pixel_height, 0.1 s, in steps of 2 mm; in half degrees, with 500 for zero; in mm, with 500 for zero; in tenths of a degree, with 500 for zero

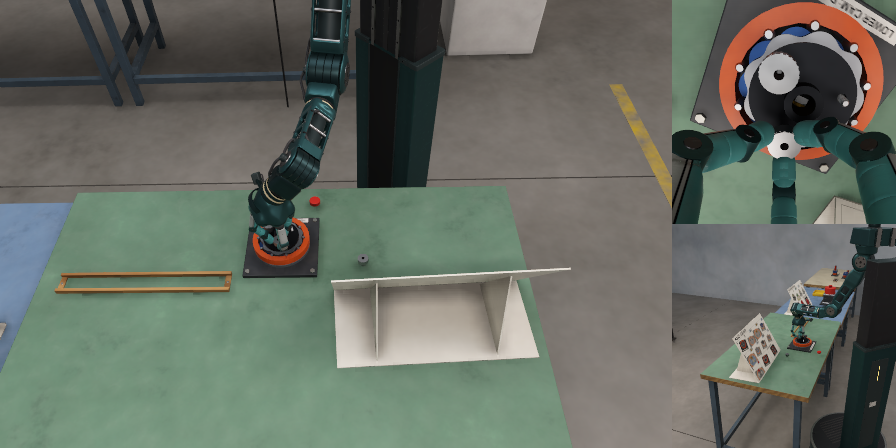R -171 982 769, 0 100 0, 100 0 -8, 18, tips 0 -17 152, 15 8 152, -15 8 152. Base. Camera 1859, -3 77 64, 100 4 0

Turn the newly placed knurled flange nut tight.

R277238439500521500485t500523486i469482476m530483478 B500500500
